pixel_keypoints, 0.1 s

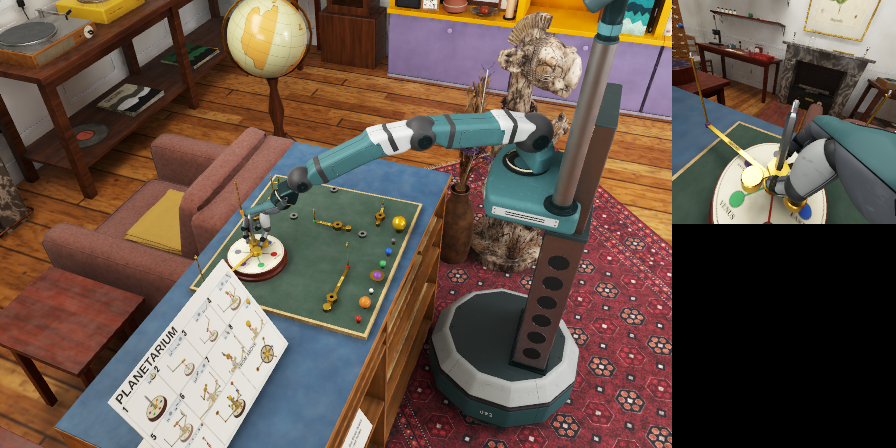R -241 50 1701, -15 96 24, -92 -23 32, 13, tips 15 27 124, 15 65 125, 6 45 63. Base. Camera 1241, -4 -75 -66

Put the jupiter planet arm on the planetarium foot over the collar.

R423466502421526503415524500t501518495i503481494m500500500
